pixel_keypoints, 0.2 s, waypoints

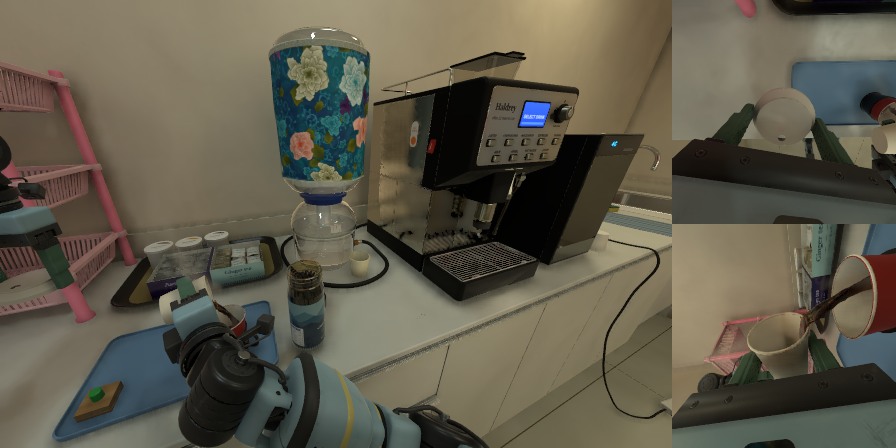R -264 135 406, -65 -28 71, 5 91 41, 58. L -499 95 367, 0 93 38, 99 -5 12, 81. Base. Head -17 22. Camera 434, 0 -93 -38

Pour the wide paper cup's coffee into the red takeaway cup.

R376670512357580517362630498 L155482500231581499162589499 B500500500
